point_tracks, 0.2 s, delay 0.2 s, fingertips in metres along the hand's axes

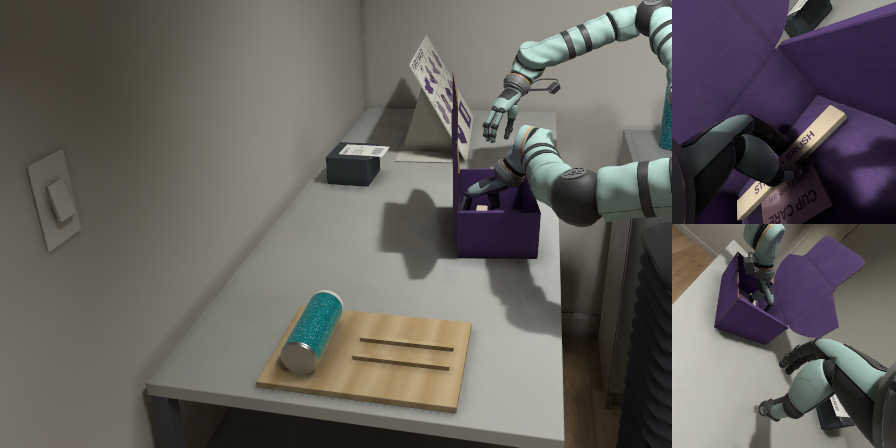R 392 -211 1699, -9 93 36, -74 18 -65, 50, tips 12 8 105, 18 71 105, 4 70 105. L 307 -5 1508, 5 91 42, 97 6 -23, 20, tips 13 -23 105, 18 -55 105, 3 -56 105. Base. Camera 666, -5 -91 -42
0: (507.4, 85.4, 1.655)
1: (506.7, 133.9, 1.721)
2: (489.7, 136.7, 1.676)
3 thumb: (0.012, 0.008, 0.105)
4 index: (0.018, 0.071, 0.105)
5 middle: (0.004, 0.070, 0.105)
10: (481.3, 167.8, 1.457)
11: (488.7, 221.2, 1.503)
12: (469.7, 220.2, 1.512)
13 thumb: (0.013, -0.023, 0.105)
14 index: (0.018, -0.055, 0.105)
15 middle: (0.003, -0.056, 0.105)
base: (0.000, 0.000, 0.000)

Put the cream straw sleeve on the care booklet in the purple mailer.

0: (507.5, 85.4, 1.655)
1: (506.8, 133.9, 1.721)
2: (489.7, 136.7, 1.676)
4 index: (0.017, 0.070, 0.105)
5 middle: (0.004, 0.071, 0.106)
10: (481.4, 167.9, 1.457)
11: (488.8, 221.3, 1.503)
12: (469.6, 220.2, 1.512)
13 thumb: (0.013, -0.022, 0.105)
14 index: (0.018, -0.056, 0.105)
15 middle: (0.003, -0.057, 0.105)
